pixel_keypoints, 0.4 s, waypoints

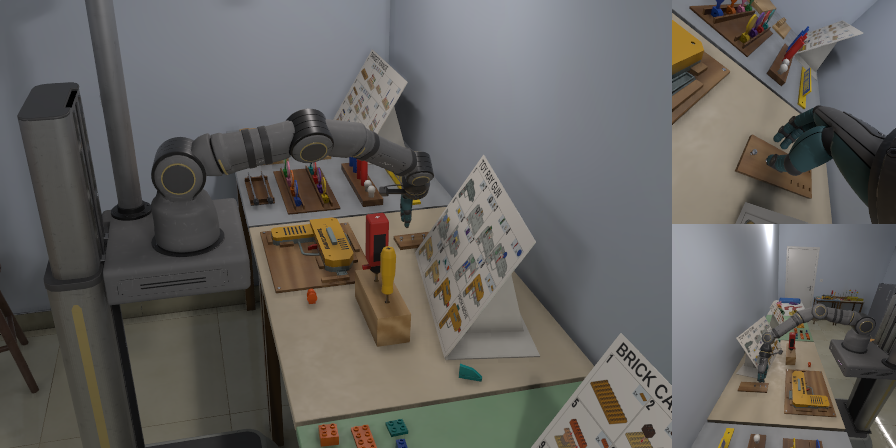R 179 -9 1810, 0 89 46, 5 -46 89, 18, tips 13 24 105, 20 54 105, 5 54 106. Base. Camera 901, -1 -89 -46

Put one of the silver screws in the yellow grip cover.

R593431507587499510593492504t500500500i500500500m500500500 B500500500
